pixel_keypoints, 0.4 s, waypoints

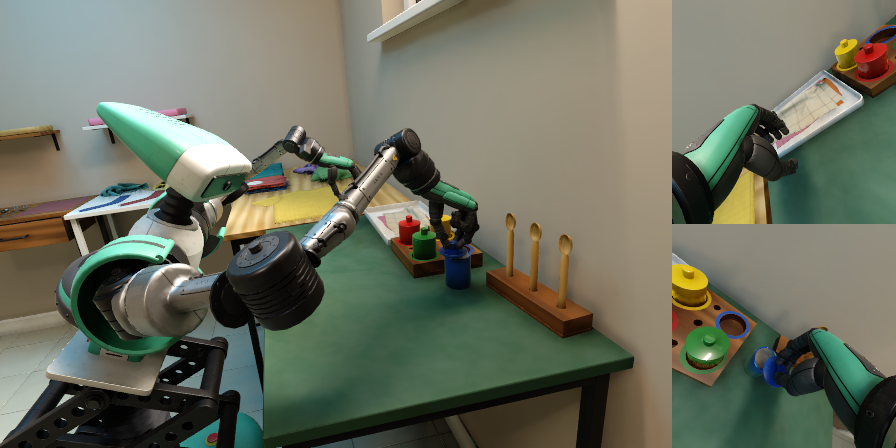R 226 34 775, 10 94 32, 98 -15 13, 7, tips 15 37 124, 24 58 125, 6 58 125, -10 43 56, -22 42 51. L 40 -90 1170, 29 90 33, -95 31 -1, 41, tips 14 -19 124, 21 -75 125, 4 -75 126, -13 -75 122, -28 -77 109. Base. Camera 1189, -11 -94 -31

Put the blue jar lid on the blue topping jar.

R617433532614521531622519530t502518494i498490496m500490495r500500500l500500500 L501395500501458500523447500t500500500i500500500m500501500r500500500l500501500 B500500500
